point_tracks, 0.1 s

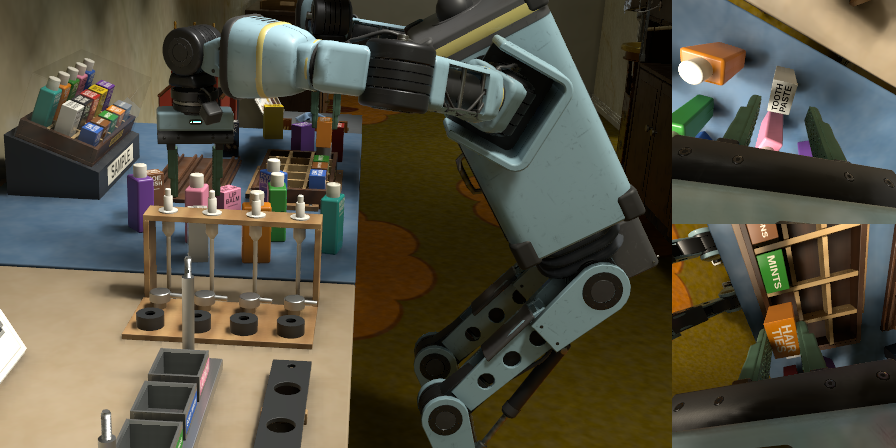R -22 -203 1922, -6 95 32, -100 -7 2, 29. L -214 -55 1463, -4 95 31, -98 2 -19, 52. Base. Camera 525, 4 -95 -31
0: (327.1, 61.1, 1.884)
1: (336.1, 121.9, 1.921)
2: (311.8, 120.4, 1.922)
10: (193.8, 108.7, 1.426)
11: (170.5, 186.9, 1.456)
12: (218.1, 186.2, 1.470)
base: (0.000, 0.000, 0.000)

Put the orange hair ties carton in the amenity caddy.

0: (325.6, 70.0, 1.891)
1: (333.7, 130.4, 1.928)
2: (312.5, 129.3, 1.929)
10: (195.3, 115.4, 1.429)
11: (172.0, 193.3, 1.460)
12: (219.5, 192.6, 1.473)
